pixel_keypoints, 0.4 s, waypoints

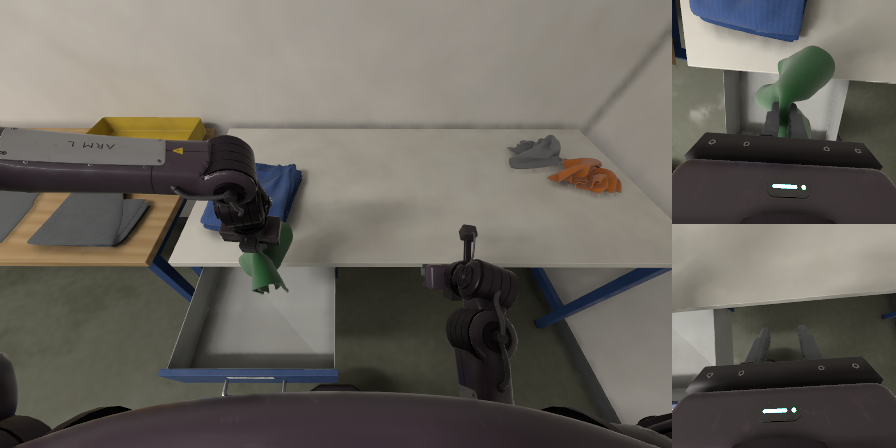R 237 114 610, 0 8 100, 100 0 0, 40. L -183 47 605, -14 38 91, 99 9 11, 12. Base. Head 0 52. Camera 1511, 0 -61 -79

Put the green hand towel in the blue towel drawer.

R622579501585569500610569501 L414500500428529499418527501 B477528500 E499500
